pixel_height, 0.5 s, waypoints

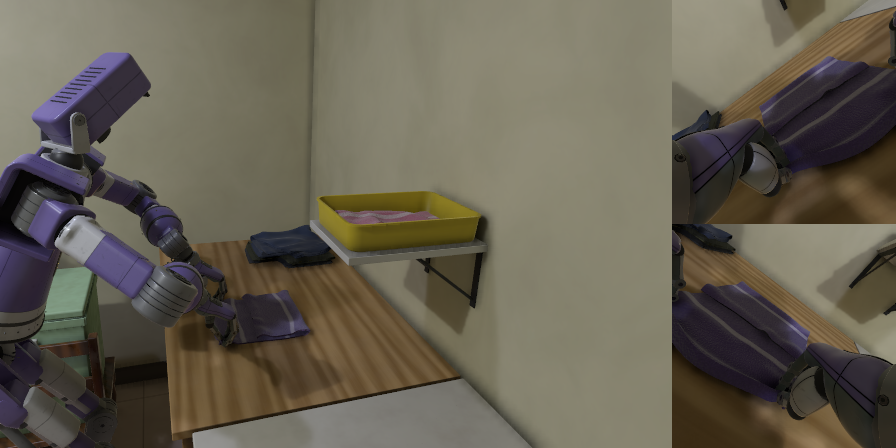R -282 715 1186, 1 100 1, 93 -1 36, 0, tips 16 47 121, 22 58 125, 3 55 124, -13 52 122. L -358 715 1405, 1 100 0, -95 0 -32, 0, tips 16 -46 120, 20 -62 125, 5 -58 124, -13 -55 122. Base. Camera 731, 1 30 95, 100 -4 0

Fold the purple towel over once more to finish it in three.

R224325055499500501500t506532479i498473487m502489495r500499500 L215289054500500502501t505469480i500528488m500512495r500501500 B500500500
